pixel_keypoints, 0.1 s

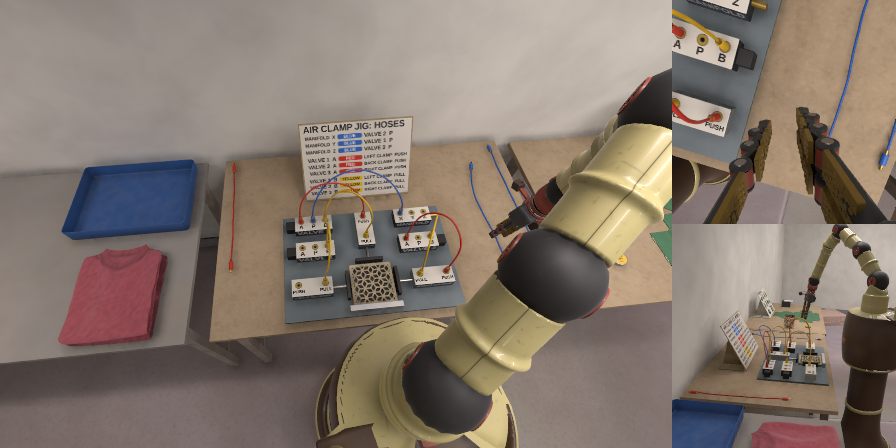R 511 22 1014, -9 36 93, 90 -36 23, 28. Base. Camera 1109, 0 -51 -86

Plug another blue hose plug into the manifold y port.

R695505515668534510682529505 B500500500
